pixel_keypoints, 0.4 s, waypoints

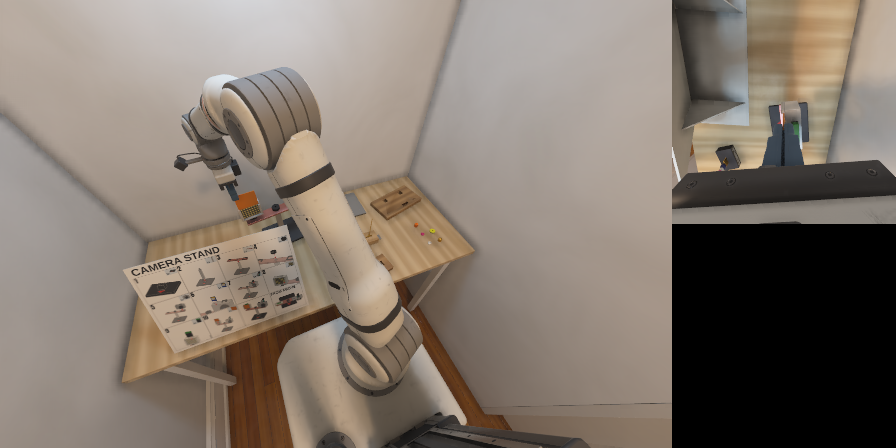R -322 -89 709, -1 64 77, -49 -67 56, 1. Base. Camera 774, 0 -64 -77

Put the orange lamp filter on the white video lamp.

R384411507399460510398457502 B500500500
